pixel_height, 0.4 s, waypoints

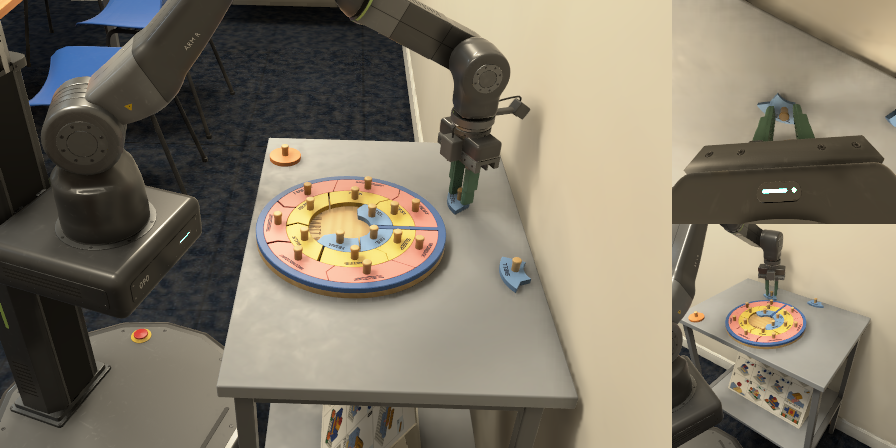R 227 657 1010, 0 100 0, 43 0 -90, 25. Camera 681, 1 59 81, 100 -2 0

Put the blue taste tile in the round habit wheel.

R460191023500500500483
